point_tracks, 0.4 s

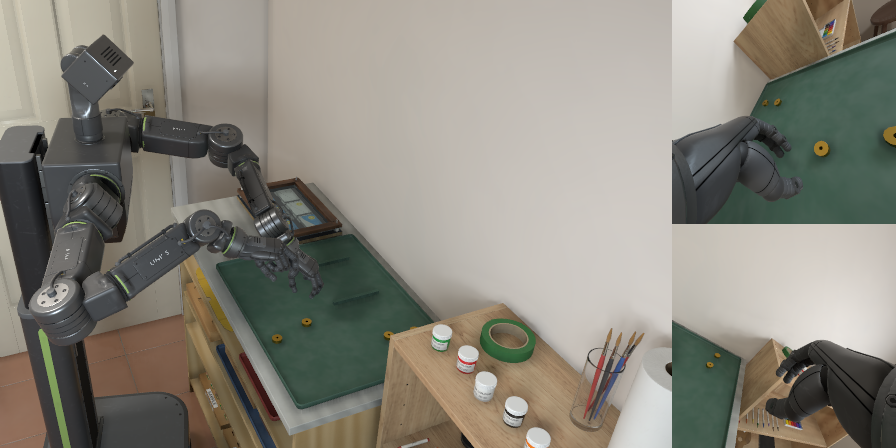R -114 103 1434, 36 77 52, 93 -36 -11, 29, tips 13 19 105, 20 60 105, 5 60 105, -8 34 55, -18 32 50. L -84 175 1770, -7 84 53, -96 -20 19, 34, tips 13 -16 104, 20 -63 105, 5 -63 105, -8 -34 55, -18 -33 50. Base. Camera 2000, 6 -85 -52
0: (256.9, 228.0, 1.372)
1: (270.4, 275.9, 1.437)
2: (291.7, 267.6, 1.432)
3: (0.013, 0.019, 0.105)
4: (0.020, 0.060, 0.105)
5: (0.005, 0.060, 0.105)
6: (-0.008, 0.034, 0.055)
7: (-0.018, 0.032, 0.050)
10: (304.6, 252.4, 1.705)
11: (292.8, 288.0, 1.775)
12: (312.5, 292.5, 1.764)
13: (0.013, -0.016, 0.104)
14: (0.020, -0.063, 0.105)
15: (0.005, -0.063, 0.105)
16: (-0.008, -0.034, 0.055)
17: (-0.018, -0.033, 0.050)
base: (0.000, 0.000, 0.000)

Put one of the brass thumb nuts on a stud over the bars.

0: (256.9, 227.9, 1.372)
1: (270.4, 275.8, 1.437)
2: (291.8, 267.4, 1.432)
6: (-0.008, 0.035, 0.054)
7: (-0.018, 0.032, 0.049)
10: (308.0, 272.7, 1.686)
11: (296.7, 307.6, 1.757)
12: (315.6, 313.8, 1.740)
17: (-0.018, -0.033, 0.049)
